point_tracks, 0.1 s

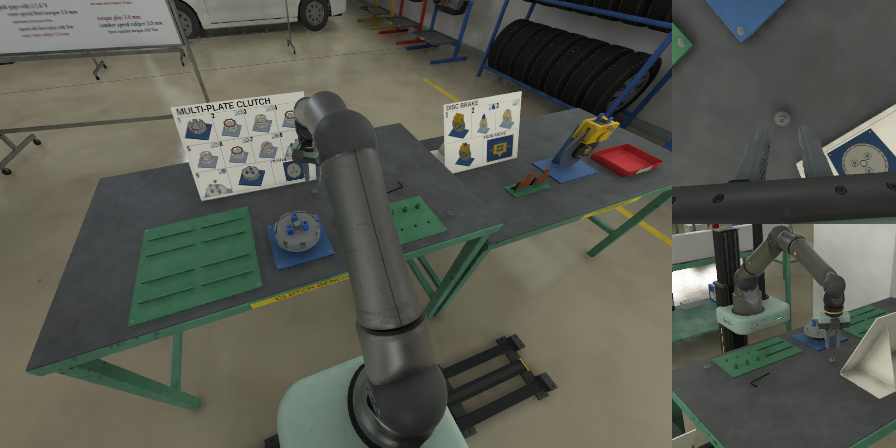R -78 -156 873, 0 66 75, -97 -19 16, 29. Base. Camera 626, 0 -66 -75
0: (309.5, 145.1, 0.782)
1: (318.9, 177.7, 0.869)
2: (305.1, 175.4, 0.876)
base: (0.000, 0.000, 0.000)

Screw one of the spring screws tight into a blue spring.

0: (310.6, 149.6, 0.796)
1: (318.3, 181.1, 0.884)
2: (307.5, 179.2, 0.890)
